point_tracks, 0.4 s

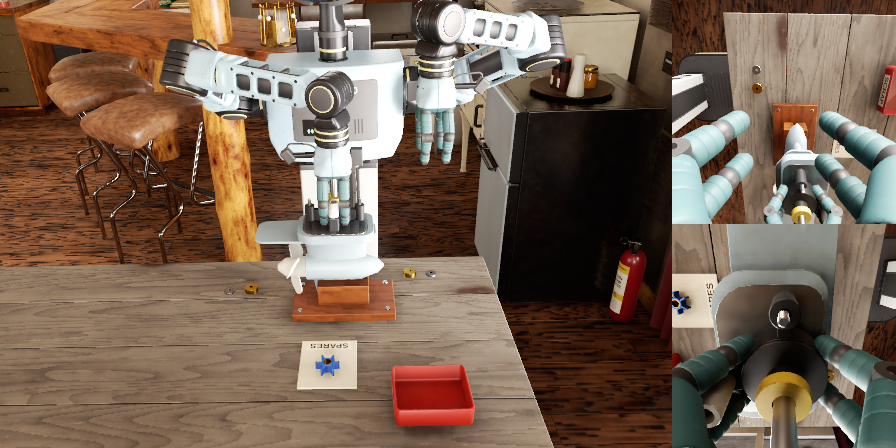R -2 -24 1103, 4 88 48, 2 -48 88, 41, tips 19 -28 130, 19 29 131, -19 29 131, -19 -28 131. L 174 -135 1072, 4 88 48, -2 48 -88, 50, tips 19 33 131, 19 -33 131, -19 -33 131, -19 33 131. Base. Camera 714, -4 -88 -48
0: (331.2, 149.2, 1.045)
1: (333.5, 217.8, 1.076)
2: (334.2, 202.5, 1.129)
3: (0.019, -0.028, 0.130)
4: (0.019, 0.029, 0.131)
5: (-0.019, 0.029, 0.131)
6: (-0.019, -0.028, 0.131)
10: (434.5, 81.6, 1.015)
11: (434.6, 155.1, 1.042)
12: (429.7, 140.8, 1.103)
13: (0.019, 0.033, 0.131)
14: (0.019, -0.033, 0.131)
15: (-0.019, -0.033, 0.131)
16: (-0.019, 0.033, 0.131)
base: (0.000, 0.000, 0.000)

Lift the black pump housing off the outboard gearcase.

0: (330.6, 131.2, 1.030)
1: (333.1, 199.5, 1.067)
2: (333.6, 188.4, 1.107)
3: (0.019, -0.013, 0.126)
4: (0.019, 0.005, 0.123)
5: (-0.019, 0.006, 0.124)
6: (-0.019, -0.006, 0.124)
10: (434.5, 81.5, 1.015)
11: (434.6, 155.1, 1.041)
12: (429.7, 140.7, 1.103)
13: (0.019, 0.034, 0.131)
14: (0.019, -0.034, 0.131)
